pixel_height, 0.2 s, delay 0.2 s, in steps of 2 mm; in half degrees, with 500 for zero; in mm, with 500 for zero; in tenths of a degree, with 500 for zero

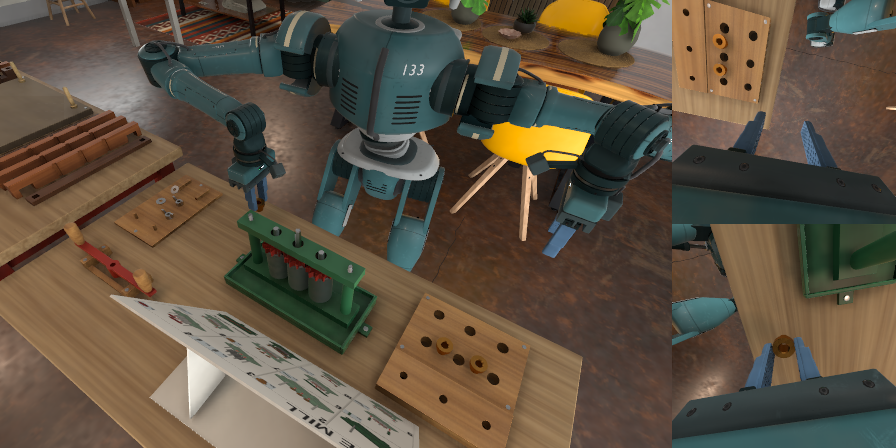R -159 592 645, 0 100 0, -47 0 -88, 29. L 395 447 417, 0 100 -1, 53 1 85, 51. Base. Camera 1475, 3 72 70, 100 -5 0

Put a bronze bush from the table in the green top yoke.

R276196469500486500472 L553237514 B500500500
